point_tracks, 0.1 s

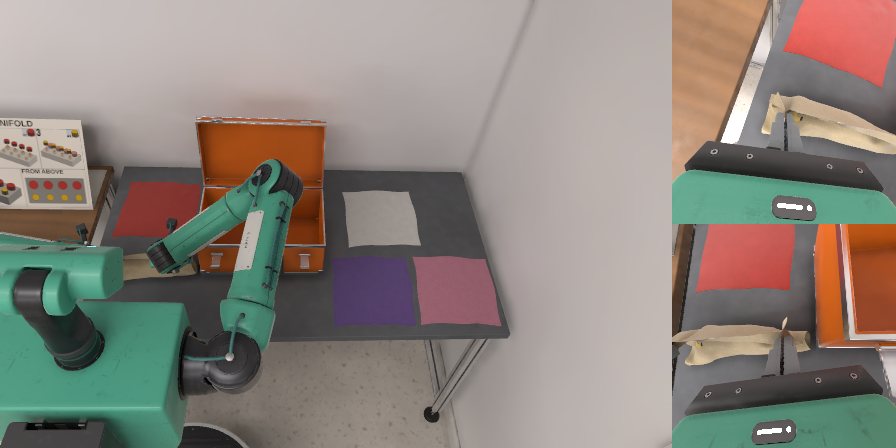R -475 100 1473, -18 8 98, 98 -10 19, 2. L -678 116 1461, -17 11 98, 98 -10 18, 2. Base. Camera 1329, 8 -64 -77
0: (169.2, 255.9, 1.356)
1: (171.2, 257.1, 1.471)
2: (179.0, 256.2, 1.475)
10: (92.3, 260.9, 1.343)
11: (108.9, 262.0, 1.463)
12: (100.9, 262.8, 1.459)
base: (0.000, 0.000, 0.000)

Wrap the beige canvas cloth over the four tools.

0: (169.9, 262.7, 1.356)
1: (171.1, 261.3, 1.472)
2: (180.1, 260.3, 1.476)
10: (92.7, 267.4, 1.343)
11: (109.5, 265.7, 1.463)
12: (100.4, 266.7, 1.458)
